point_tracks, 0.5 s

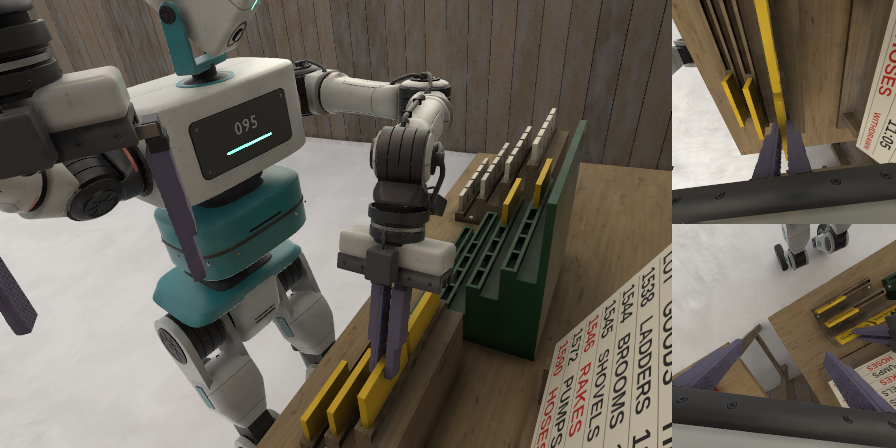R -188 53 369, 13 85 52, 93 -28 22, 128. L 61 175 551, -6 97 24, 85 17 -50, 9. Base. Camera 612, -13 -85 -52
0: (42.9, 153.8, 0.307)
1: (14.1, 315.5, 0.353)
2: (199.5, 260.3, 0.385)
10: (392.1, 272.7, 0.521)
11: (394.4, 367.0, 0.543)
12: (373.5, 359.3, 0.558)
base: (0.000, 0.000, 0.000)

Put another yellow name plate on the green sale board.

0: (42.7, 153.6, 0.307)
1: (14.0, 315.3, 0.353)
2: (199.3, 260.1, 0.385)
10: (393.6, 195.1, 0.485)
11: (392.4, 298.6, 0.509)
12: (376.9, 294.2, 0.519)
